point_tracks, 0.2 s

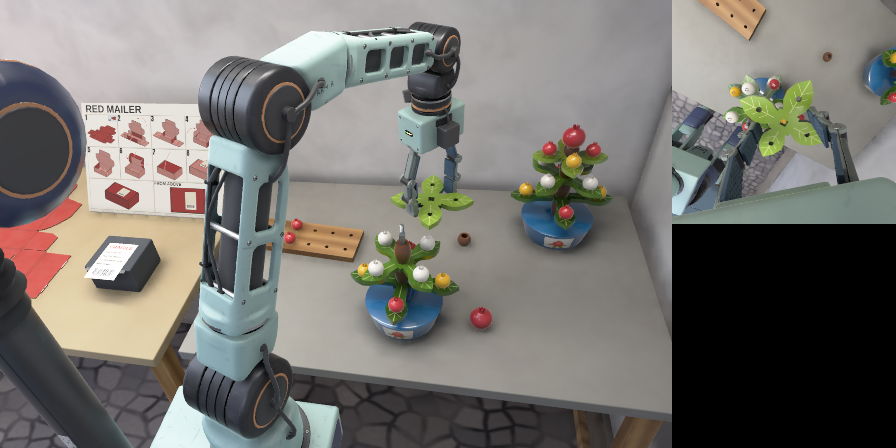R 175 -53 967, 12 75 65, 82 -44 36, 79. Base. Camera 890, -10 -76 -64
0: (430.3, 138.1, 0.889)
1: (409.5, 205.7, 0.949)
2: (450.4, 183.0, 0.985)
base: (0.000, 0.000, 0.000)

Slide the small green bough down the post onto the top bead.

0: (403.7, 130.9, 0.876)
1: (384.7, 198.0, 0.939)
2: (424.7, 179.0, 0.969)
